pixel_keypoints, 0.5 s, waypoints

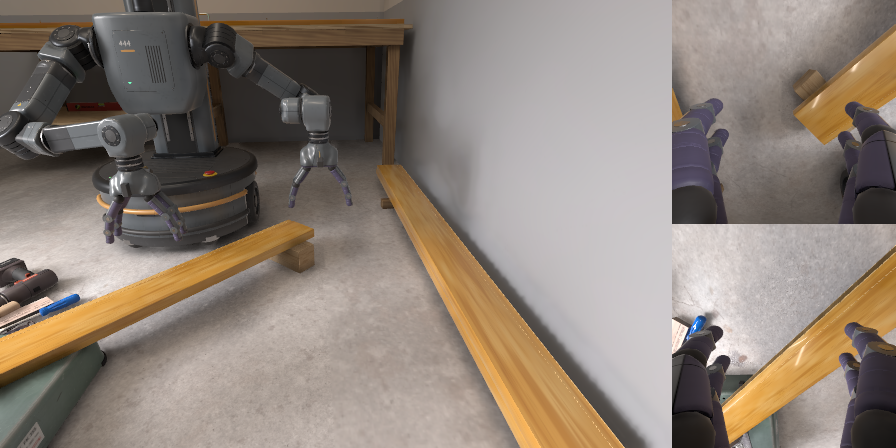R -504 24 989, 1 91 42, 100 -4 5, 151, tips 22 -87 176, 22 87 176, -22 87 176, -22 -87 176. L -48 -76 1141, 1 91 42, -100 4 -5, 151, tips 22 88 176, 22 -88 176, -22 -88 176, -22 88 176. Camera 635, -1 -91 -42

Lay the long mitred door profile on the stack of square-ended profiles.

R303460509 L482415508
